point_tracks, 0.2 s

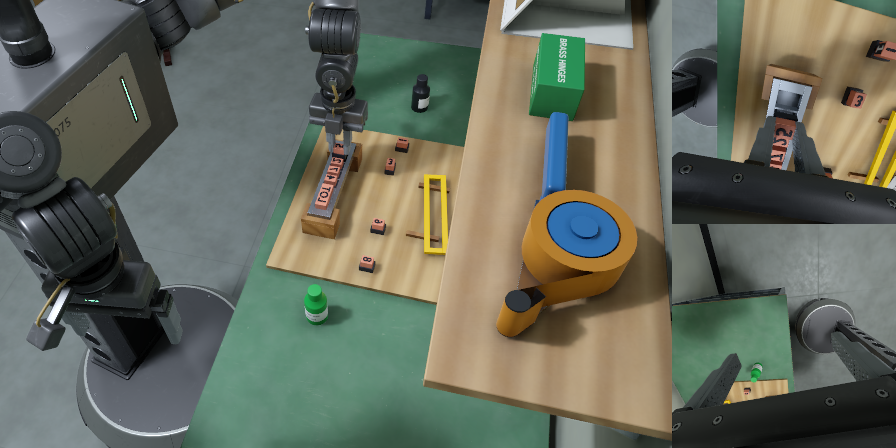R -258 129 787, 3 62 79, -99 -7 9, 110. L 8 -165 1358, 3 62 79, 96 20 -19, 22. Camera 1070, -3 -62 -79
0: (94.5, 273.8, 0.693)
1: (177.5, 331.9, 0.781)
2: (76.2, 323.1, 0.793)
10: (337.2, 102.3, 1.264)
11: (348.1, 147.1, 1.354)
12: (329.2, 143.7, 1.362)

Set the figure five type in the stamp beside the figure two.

0: (94.7, 273.9, 0.693)
1: (177.7, 332.0, 0.781)
2: (76.5, 323.2, 0.793)
10: (337.4, 103.1, 1.265)
11: (343.2, 146.9, 1.358)
12: (334.2, 145.3, 1.362)
